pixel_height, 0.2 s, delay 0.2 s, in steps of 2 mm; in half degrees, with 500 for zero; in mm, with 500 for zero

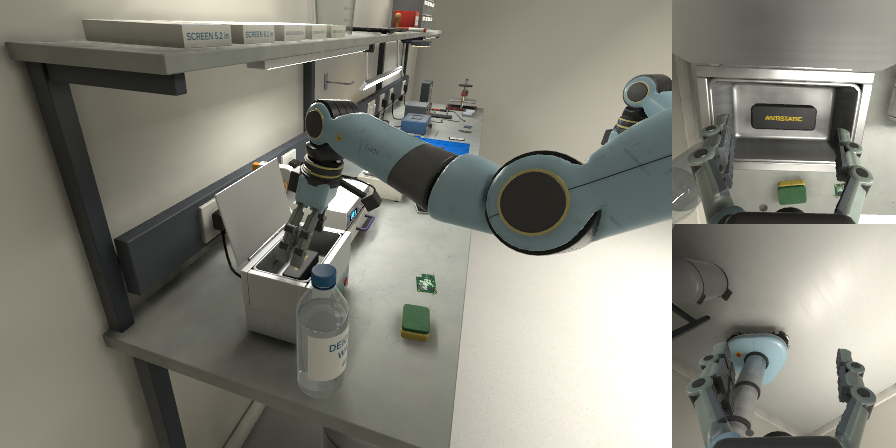R 666 339 851, 0 100 0, 91 0 42, 104. L -44 361 592, -19 98 7, 34 0 94, 102. Camera 1308, 2 47 88, 100 -4 0

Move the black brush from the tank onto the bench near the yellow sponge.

R607190484 L299265450500500500500
